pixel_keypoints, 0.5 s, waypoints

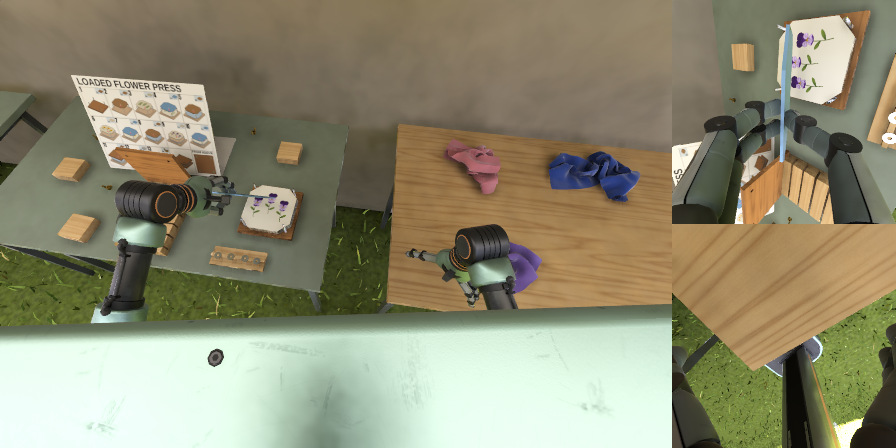R 276 143 720, 1 45 89, 77 57 -29, 126, tips 0 -98 130, 12 96 133, -12 96 132. L -281 -76 696, 19 -16 97, -11 98 18, 0, tips 0 7 145, 12 -8 146, -12 -7 147. Base. Camera 803, 0 -45 -89

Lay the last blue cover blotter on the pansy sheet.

R620557501578553500626605501i500501499m500501499 L395466542417454532416440523t500485492i500511495m500512495 B500500500
